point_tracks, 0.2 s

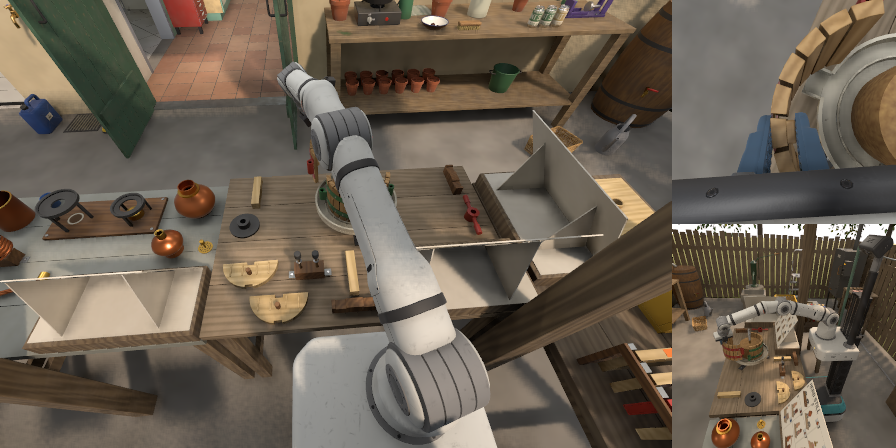R -31 -314 970, 38 34 86, 54 68 -50, 19. Base. Head -5 53. Camera 819, 0 -60 -80
0: (309.8, 105.5, 0.866)
1: (322.9, 127.0, 0.980)
2: (329.0, 133.1, 0.960)
base: (0.000, 0.000, 0.000)
head: (-0.081, 0.929)

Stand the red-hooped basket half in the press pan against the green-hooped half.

0: (323.2, 104.5, 0.859)
1: (339.0, 129.7, 0.961)
2: (340.9, 133.3, 0.950)
head: (-0.084, 0.928)
